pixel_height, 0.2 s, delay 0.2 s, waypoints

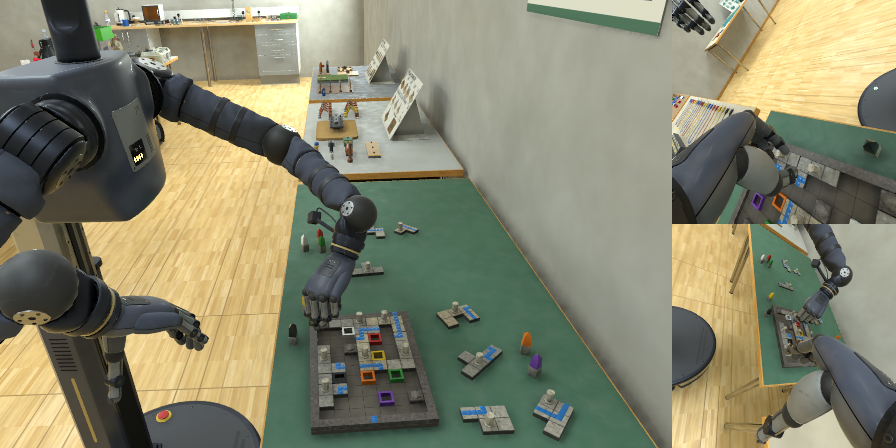R -264 461 500, 0 100 0, 51 0 86, 96, tips 15 -12 123, 21 106 124, 4 106 125, -13 107 122, -28 104 102. L -47 610 774, 1 100 -3, 63 2 78, 8, tips 15 -30 124, 15 -64 126, 6 -43 74, -10 -40 66, -21 -40 59. Base. Camera 732, -2 46 89, 100 3 0

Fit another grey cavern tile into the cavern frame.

R152363272t500500500i500500500m500500500r500500500l500500500 L322319122501501501501t500500500i500500500m500500500r500500501l500501501 B500500544
